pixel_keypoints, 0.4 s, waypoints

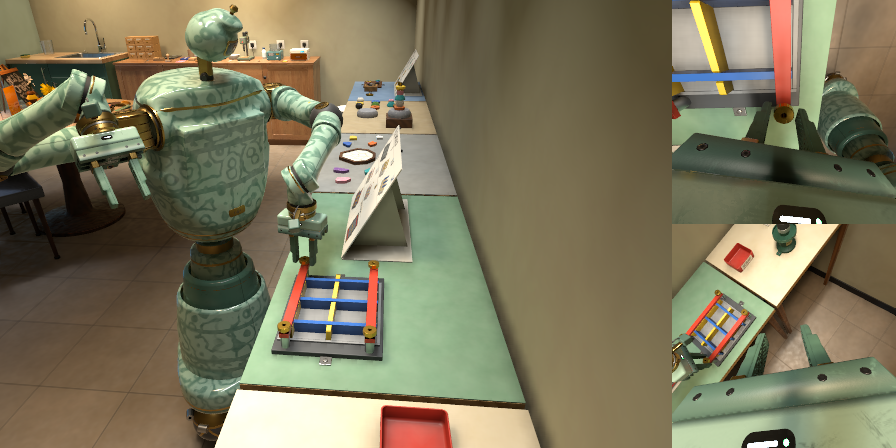R -369 -50 820, 44 89 -10, -75 31 -58, 46. L -78 85 1131, 1 89 45, -94 -15 32, 35. Base. Camera 652, -2 -89 -45

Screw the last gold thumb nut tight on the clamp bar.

R268370500 L465484500458554482477546518 B500500499
